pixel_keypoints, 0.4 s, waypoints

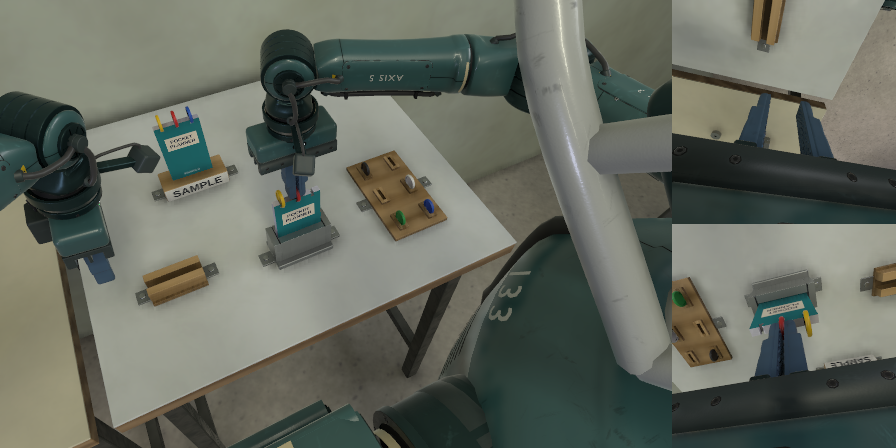R -60 -54 702, -3 60 80, -89 34 -29, 4. L -292 47 587, -12 62 78, 45 73 -51, 30. Base. Camera 1492, 2 -59 -81

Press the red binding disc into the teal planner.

R455347493465437493453444495 L235458502269577502262531502 B500500500
